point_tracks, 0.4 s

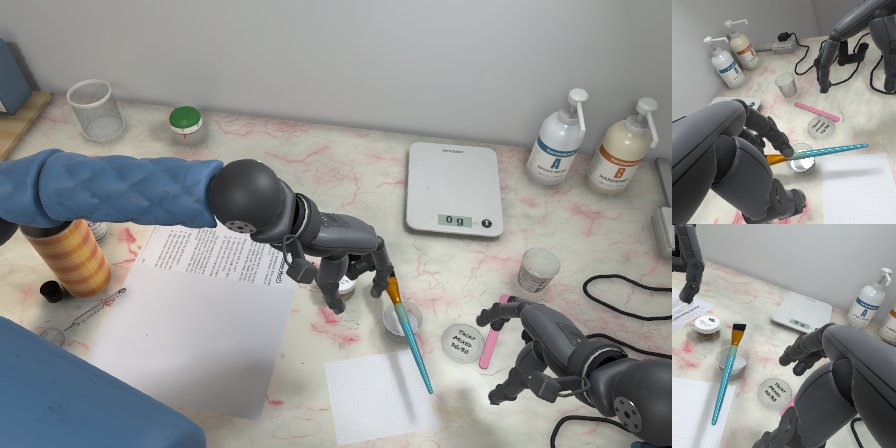R 199 165 675, -40 51 76, 10 -80 59, 81, tips 16 -2 124, 28 96 125, 6 96 124, -13 40 66. L 25 88 682, 9 78 62, -82 42 -40, 20, tips 17 -21 123, 26 -72 125, 6 -44 75, -13 -40 66. Camera 759, 0 -62 -78
0: (563.8, 318.9, 0.583)
1: (497.6, 395.4, 0.644)
2: (491.6, 318.7, 0.705)
3: (0.016, -0.002, 0.124)
4: (0.028, 0.096, 0.125)
5: (0.006, 0.096, 0.124)
6: (-0.013, 0.040, 0.066)
10: (347.2, 217.8, 0.608)
11: (341.7, 300.0, 0.674)
12: (367.4, 285.1, 0.690)
13: (0.017, -0.021, 0.123)
14: (0.026, -0.072, 0.125)
15: (0.006, -0.044, 0.075)
16: (-0.013, -0.040, 0.066)

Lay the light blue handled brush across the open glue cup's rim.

done
